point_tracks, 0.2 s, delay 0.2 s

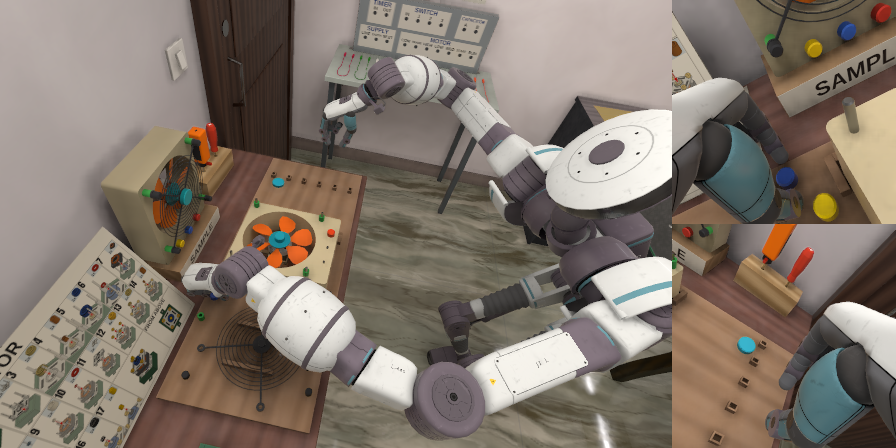R -2 -265 1149, -11 65 75, -98 -21 4, 13, tips 22 34 153, 23 82 154, 9 54 93. L -317 178 929, -9 55 83, 98 21 -4, 19, tips 21 -31 153, 23 -85 155, 9 -54 93. Base. Camera 1697, 11 -66 -74
0: (338.7, 106.5, 1.059)
1: (339.5, 141.2, 1.149)
2: (329.4, 139.1, 1.150)
3: (0.022, 0.034, 0.153)
4: (0.023, 0.082, 0.154)
5: (0.009, 0.054, 0.093)
10: (201.9, 271.6, 0.830)
11: (219.4, 293.7, 0.929)
12: (204.9, 290.4, 0.930)
13: (0.021, -0.031, 0.153)
14: (0.023, -0.085, 0.155)
15: (0.009, -0.054, 0.093)
base: (0.000, 0.000, 0.000)

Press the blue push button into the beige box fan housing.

0: (338.8, 106.4, 1.059)
1: (339.6, 141.1, 1.149)
2: (329.4, 139.0, 1.150)
4: (0.023, 0.081, 0.154)
10: (201.8, 271.5, 0.829)
11: (217.9, 293.2, 0.928)
12: (206.3, 290.6, 0.929)
13: (0.021, -0.036, 0.153)
14: (0.023, -0.080, 0.155)
15: (0.009, -0.054, 0.094)
